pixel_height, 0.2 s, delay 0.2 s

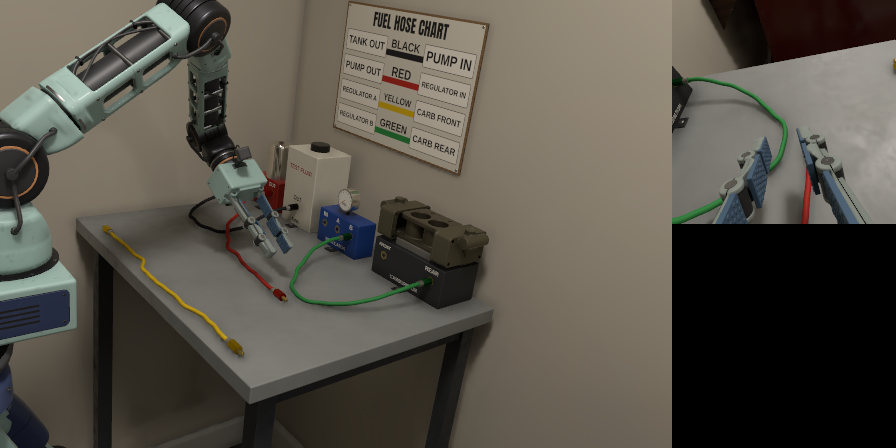R -58 491 1199, 60 60 -53, -67 1 -75, 32. Base. Camera 580, 4 34 94, 99 -12 0

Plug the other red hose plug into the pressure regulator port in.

R275260065500522501500
